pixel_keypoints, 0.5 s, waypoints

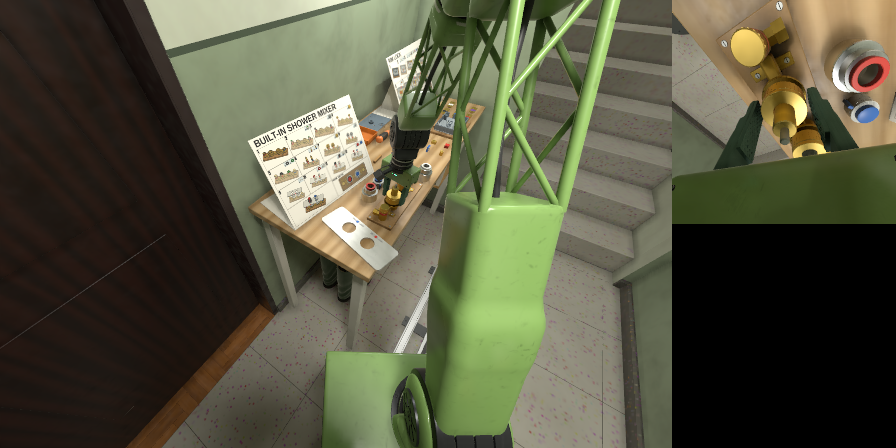R 194 -87 855, 0 65 76, -69 -55 47, 58. Camera 641, 0 -66 -76

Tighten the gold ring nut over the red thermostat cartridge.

R563417500564467506548454494
